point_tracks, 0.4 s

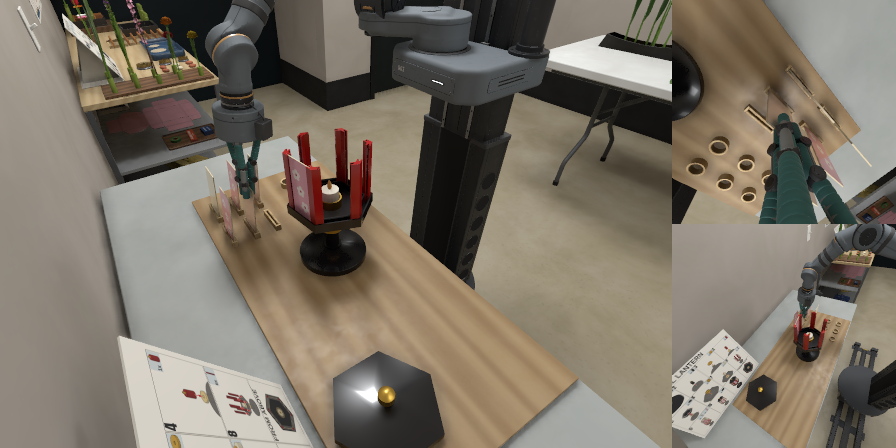R -204 -75 848, -5 80 59, -85 28 -45, 6. Base. Camera 594, -3 -77 -63
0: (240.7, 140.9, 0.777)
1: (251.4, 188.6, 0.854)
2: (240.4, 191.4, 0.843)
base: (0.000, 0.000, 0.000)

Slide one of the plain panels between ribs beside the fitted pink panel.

0: (238.4, 117.2, 0.746)
1: (248.8, 169.3, 0.821)
2: (239.8, 171.2, 0.812)
